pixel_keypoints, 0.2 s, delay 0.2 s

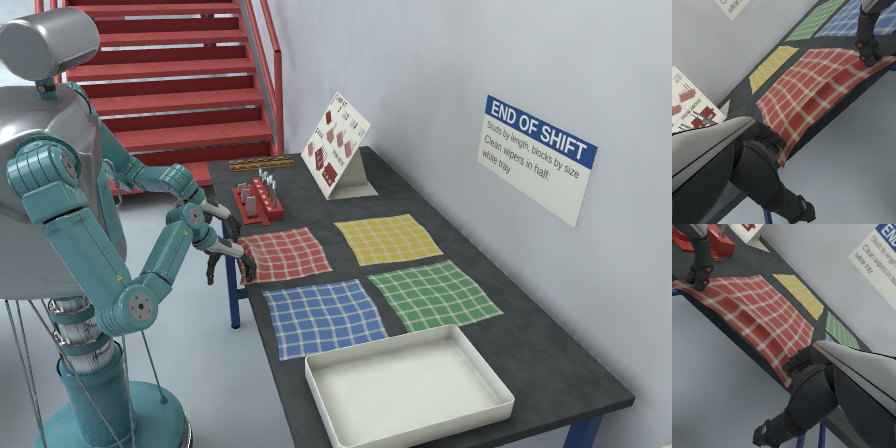R -282 143 1402, -7 88 47, 94 -10 32, 84, tips 15 -3 124, 21 96 125, 4 96 125. L -350 45 1574, -7 88 48, -94 10 -32, 83, tips 15 3 124, 21 -96 126, 4 -95 125. Base. Camera 834, 2 -87 -49

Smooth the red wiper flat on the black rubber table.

R390523499372584500409577498t500500500i500500500m500496500 L378469500364525500396520499t500500500i500500500m501504500 B500500500
